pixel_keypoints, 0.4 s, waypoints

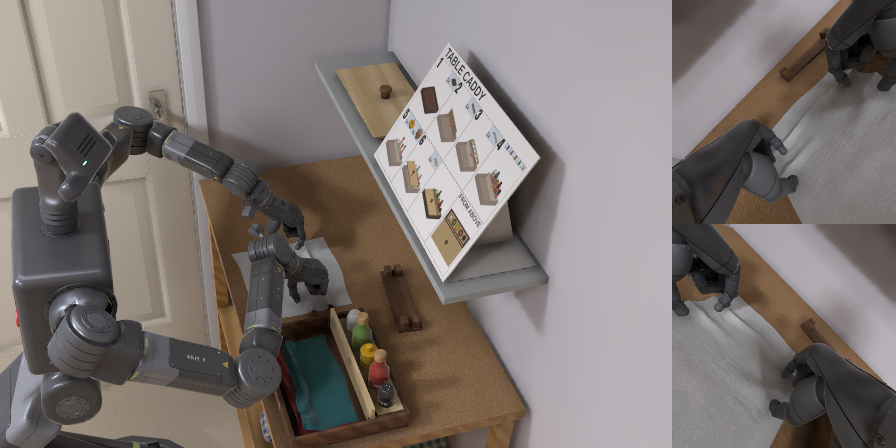R -67 163 2049, -4 75 66, 86 -31 40, 21, tips 15 22 125, 15 72 125, 6 43 74, -10 40 66, -21 39 60. L -119 53 2179, -2 79 62, -100 1 -4, 20, tips 15 -22 125, 15 -72 125, 7 -44 74, -10 -41 66, -21 -39 59. Base. Camera 1468, 2 -77 -64

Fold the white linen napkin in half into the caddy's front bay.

R471553504464612505477604503t500500500i500500500m500500500r500500500l500500500 L450479504442536503461536503t500500500i500500500m500500499r500500500l500500500
